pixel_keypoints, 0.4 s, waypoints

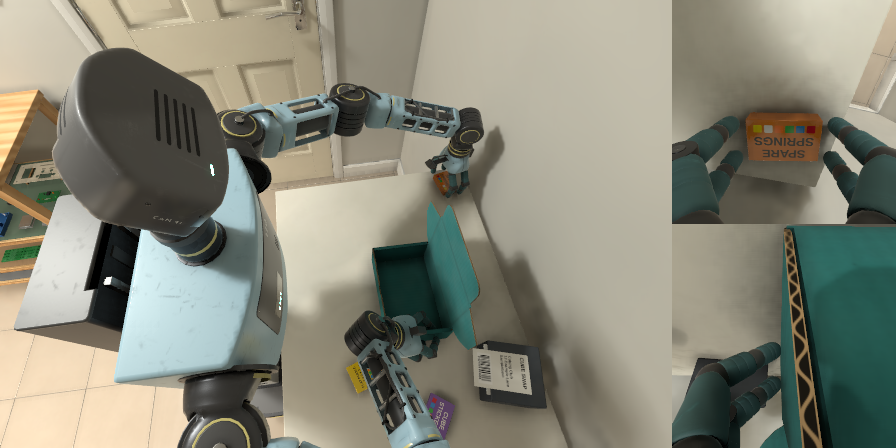R 215 266 773, 70 25 66, -14 -86 48, 10, tips 18 -10 128, 19 16 127, -19 14 128, -19 -10 128. L 336 -134 1001, 5 48 88, -33 -82 47, 79, tips 18 47 131, 19 -48 131, -19 -49 131, -19 47 131. Base. Camera 1659, -6 -48 -88

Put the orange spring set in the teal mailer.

R583647363595673404590646411t500493501i500500502m500503500r500493501 L618398509602423502614450514t500492500i500508500m500508500r500492500 B500500500
